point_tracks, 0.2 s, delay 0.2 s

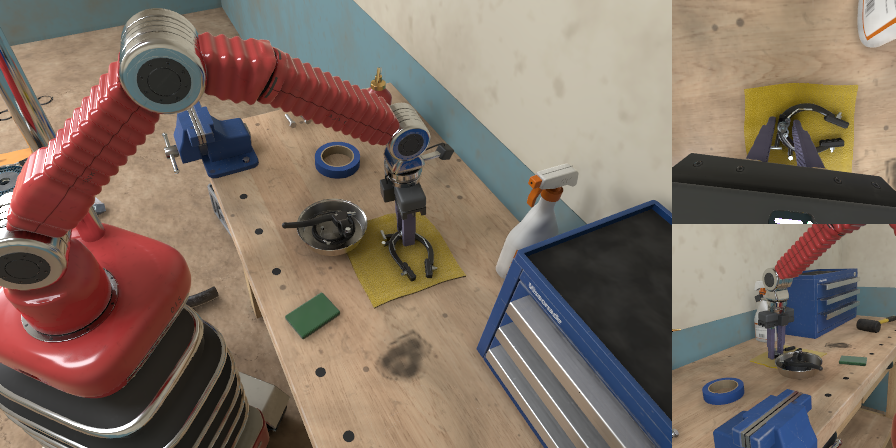R 149 19 1074, 12 65 75, 19 72 -66, 32. Camera 825, 0 -68 -74
0: (403.7, 192.5, 0.984)
1: (401.3, 222.9, 1.091)
2: (408.3, 240.8, 1.056)

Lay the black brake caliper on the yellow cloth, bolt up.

0: (404.9, 181.6, 0.963)
1: (399.7, 207.1, 1.083)
2: (412.4, 238.9, 1.022)
